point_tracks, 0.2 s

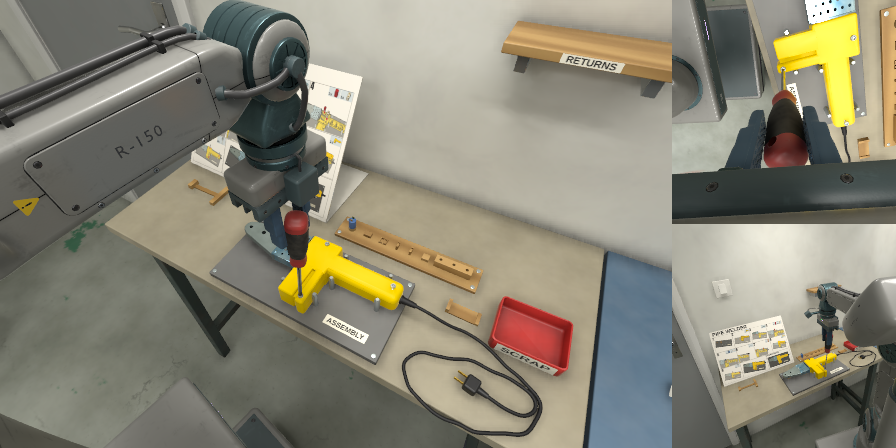R -59 6 469, 3 67 74, 64 -58 50, 32. Camera 567, -3 -67 -74
0: (275.3, 152.3, 0.381)
1: (275.0, 239.6, 0.456)
2: (303.2, 216.1, 0.482)

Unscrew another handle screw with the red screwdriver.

0: (275.9, 152.1, 0.384)
1: (285.5, 239.7, 0.458)
2: (293.1, 215.5, 0.487)
